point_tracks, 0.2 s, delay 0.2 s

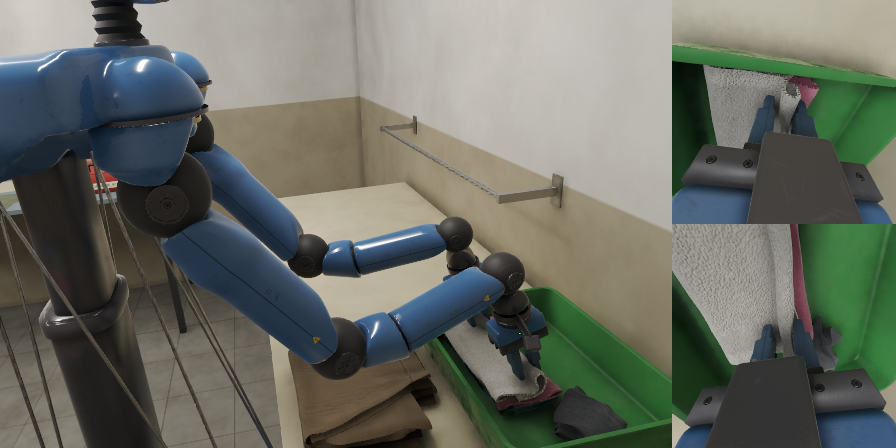R 367 277 950, 34 86 39, 91 -40 8, 24. L 325 212 1125, 33 86 40, 92 -39 7, 25. Base. Camera 702, -7 -93 -36
0: (512.7, 318.1, 0.903)
1: (514.9, 371.4, 0.948)
2: (535.2, 361.8, 0.951)
10: (464.9, 273.1, 1.078)
11: (485.6, 311.9, 1.127)
12: (468.1, 319.8, 1.124)
base: (0.000, 0.000, 0.000)

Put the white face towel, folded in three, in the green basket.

0: (516.6, 314.5, 0.903)
1: (518.6, 368.0, 0.948)
2: (538.9, 358.4, 0.951)
10: (468.3, 270.1, 1.077)
11: (488.9, 309.1, 1.126)
12: (471.4, 317.0, 1.123)
